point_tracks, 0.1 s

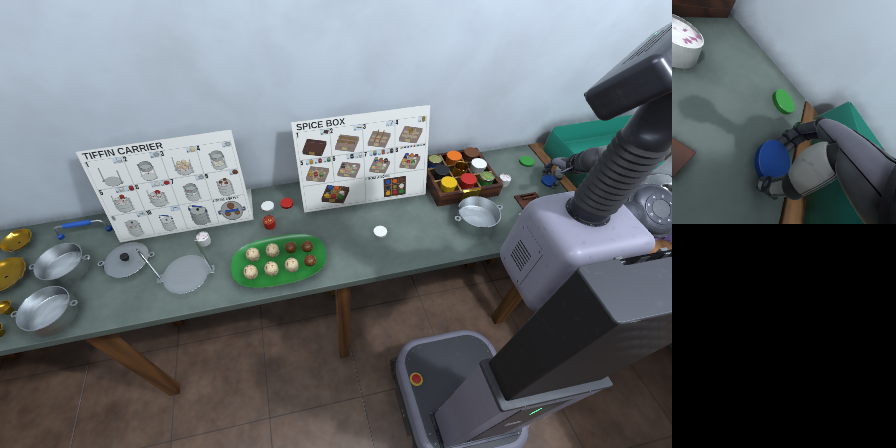R 749 -156 1259, 3 62 78, -3 -78 62, 45, tips 13 10 105, 20 68 105, 5 67 105, -8 34 51. Base. Camera 916, -2 -62 -78
0: (565.5, 151.7, 1.165)
1: (553.1, 185.1, 1.239)
2: (545.7, 172.0, 1.279)
3: (0.013, 0.010, 0.105)
4: (0.020, 0.068, 0.105)
5: (0.005, 0.067, 0.105)
6: (-0.008, 0.034, 0.051)
base: (0.000, 0.000, 0.000)

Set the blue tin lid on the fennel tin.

0: (565.7, 151.5, 1.164)
1: (552.5, 183.5, 1.242)
2: (546.7, 173.2, 1.274)
3: (0.014, 0.021, 0.104)
4: (0.019, 0.062, 0.104)
5: (0.005, 0.062, 0.104)
6: (-0.008, 0.034, 0.050)
